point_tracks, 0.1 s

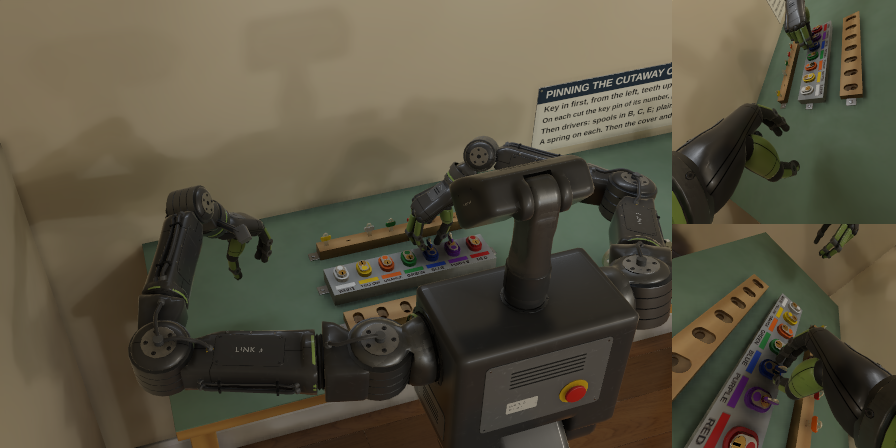R 200 37 1758, 1 78 63, -96 18 -21, 18, tips 15 31 124, 23 64 125, 6 64 125, -10 41 62, -22 40 56. L -165 77 1584, 4 79 61, -61 51 -61, 50, tips 15 -15 125, 24 -79 125, 6 -80 126, -10 -40 66, -21 -39 59. Base. Camera 1998, -4 -78 -63
0: (432.4, 195.6, 1.682)
1: (437.3, 238.8, 1.762)
2: (420.4, 242.2, 1.754)
3: (0.015, 0.031, 0.124)
4: (0.023, 0.064, 0.125)
5: (0.006, 0.064, 0.125)
6: (-0.010, 0.041, 0.062)
7: (-0.022, 0.040, 0.056)
10: (242.0, 213.2, 1.510)
11: (236.4, 272.9, 1.563)
12: (260.9, 253.4, 1.605)
13: (0.015, -0.015, 0.125)
14: (0.024, -0.079, 0.125)
15: (0.006, -0.080, 0.126)
16: (-0.010, -0.040, 0.066)
17: (-0.021, -0.039, 0.059)
base: (0.000, 0.000, 0.000)

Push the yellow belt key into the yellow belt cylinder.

0: (432.4, 195.5, 1.682)
1: (437.2, 238.7, 1.762)
2: (420.4, 242.1, 1.754)
3: (0.015, 0.031, 0.125)
4: (0.023, 0.063, 0.125)
6: (-0.010, 0.042, 0.064)
7: (-0.021, 0.040, 0.058)
10: (242.1, 213.3, 1.511)
11: (236.5, 272.9, 1.563)
12: (260.9, 253.4, 1.606)
13: (0.015, -0.015, 0.124)
